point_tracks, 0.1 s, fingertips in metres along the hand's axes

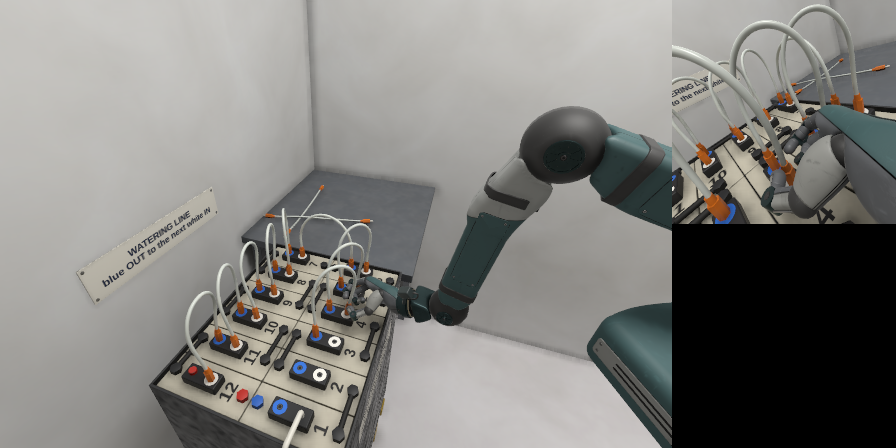R 18 191 749, -88 46 10, -18 -53 83, 14, tips 17 26 106, 17 68 107, 6 44 74. Base. Camera 1479, -1 -84 -54
0: (388.4, 281.6, 0.737)
1: (344.1, 309.7, 0.735)
2: (341.2, 298.9, 0.764)
3 thumb: (0.017, 0.026, 0.106)
4 index: (0.017, 0.068, 0.107)
5 middle: (0.006, 0.044, 0.074)
base: (0.000, 0.000, 0.000)

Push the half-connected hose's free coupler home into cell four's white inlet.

0: (389.8, 281.5, 0.735)
1: (345.1, 308.7, 0.735)
2: (342.6, 299.8, 0.759)
3 thumb: (0.017, 0.030, 0.106)
4 index: (0.017, 0.063, 0.107)
